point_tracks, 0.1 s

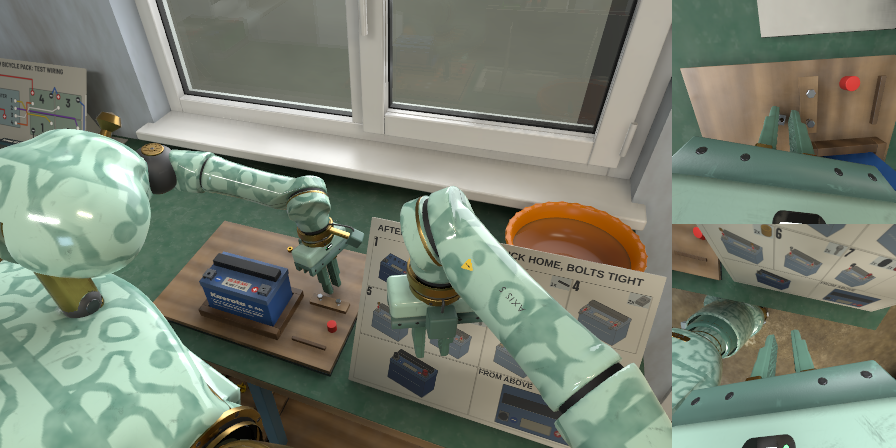R 127 162 630, 8 75 65, 100 -9 -2, 21. L -9 124 975, 21 81 55, -63 54 -55, 15. Base. Camera 772, -8 -75 -66
0: (435.5, 284.4, 0.551)
1: (415.0, 345.9, 0.630)
2: (445.8, 343.3, 0.629)
10: (317.2, 237.1, 0.908)
11: (325.1, 288.3, 0.965)
12: (335.9, 277.9, 0.984)
base: (0.000, 0.000, 0.000)

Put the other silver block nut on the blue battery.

0: (435.4, 284.5, 0.551)
1: (414.9, 345.9, 0.630)
2: (445.8, 343.3, 0.629)
10: (318.0, 240.7, 0.913)
11: (325.9, 291.5, 0.970)
12: (336.7, 281.0, 0.989)
